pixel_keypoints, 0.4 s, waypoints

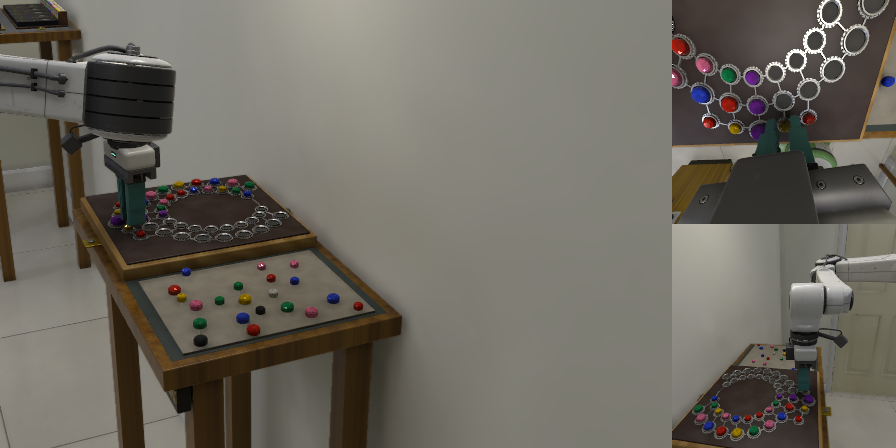R -331 -16 1376, -4 91 40, 58 35 -74, 17. Base. Camera 600, 4 -92 -40

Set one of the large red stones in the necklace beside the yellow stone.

R345412409342516416354533409 B500500500
